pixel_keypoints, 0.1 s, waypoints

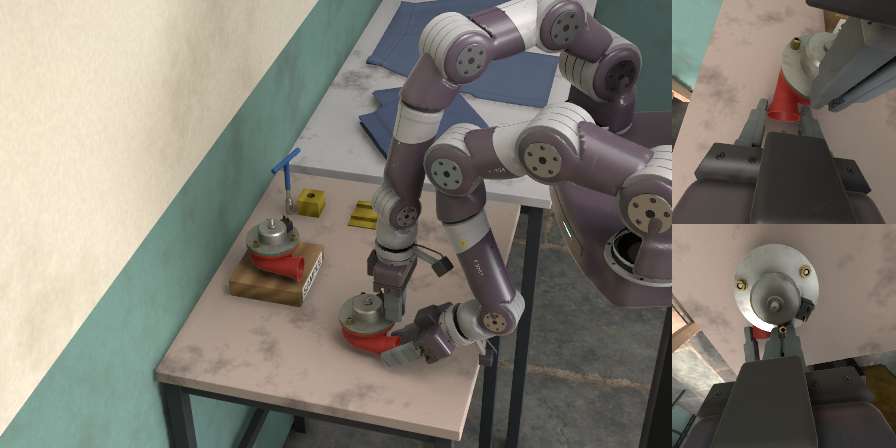R 103 150 1811, 2 81 59, 35 -56 75, 9. L 103 215 1810, -72 34 60, 36 -56 75, 46. Base. Camera 1269, -3 -81 -59

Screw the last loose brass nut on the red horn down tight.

R555549498550633501560628494 L612653500563667498553699501 B500500500
